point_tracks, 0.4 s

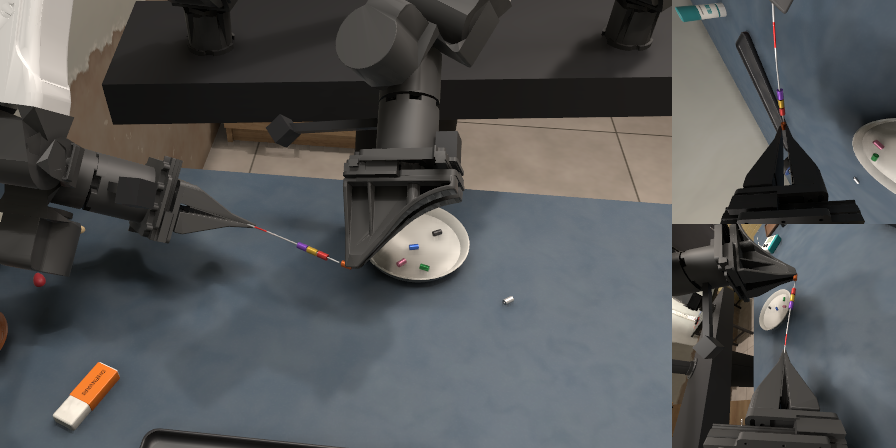R -92 -1 651, 85 23 48, -28 96 3, 0. L 17 29 602, -7 98 -18, 31 19 93, 5. Camera 525, 1 -72 -70
0: (121.6, 191.6, 0.594)
1: (245.1, 212.3, 0.651)
2: (239.6, 231.5, 0.652)
10: (361.5, 129.7, 0.623)
11: (356.8, 256.2, 0.613)
12: (349.1, 252.2, 0.590)

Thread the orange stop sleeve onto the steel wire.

0: (121.6, 191.3, 0.594)
1: (245.1, 212.0, 0.651)
2: (239.6, 231.3, 0.651)
10: (361.5, 129.9, 0.623)
11: (356.1, 255.9, 0.611)
12: (349.9, 252.8, 0.592)
